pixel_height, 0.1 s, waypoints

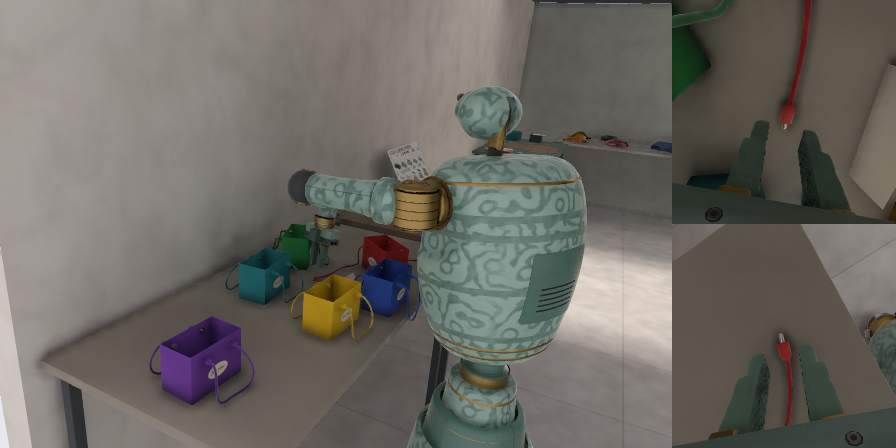R 415 628 1757, 12 99 10, 68 0 -74, 26. L -22 630 1502, -12 99 -12, 71 0 -71, 26. Base. Camera 688, 2 31 95, 100 -6 0

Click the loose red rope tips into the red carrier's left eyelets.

R435246045500502500500 L317266043500503500500 B500500500
